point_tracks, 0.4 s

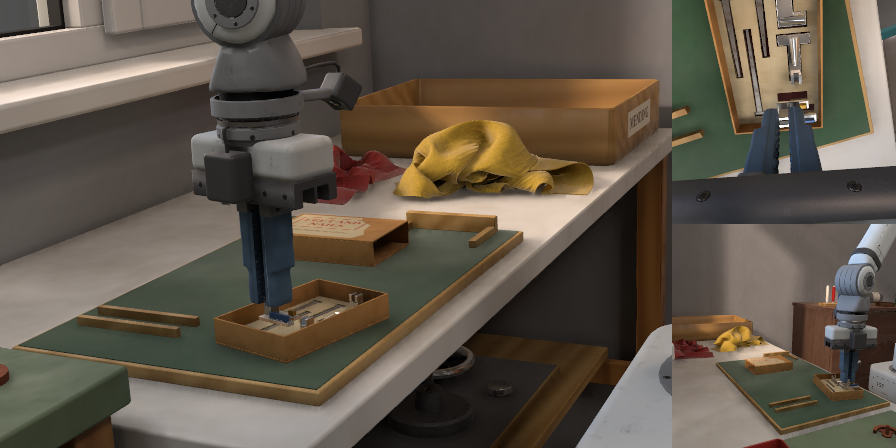R -51 50 875, 5 97 24, 74 12 -66, 8. Camera 321, -6 -97 -25
0: (258.6, 135.1, 0.847)
1: (257.1, 284.1, 0.885)
2: (282.0, 289.6, 0.866)

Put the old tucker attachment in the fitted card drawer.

0: (259.7, 160.0, 0.852)
1: (258.4, 307.2, 0.889)
2: (283.1, 313.1, 0.871)
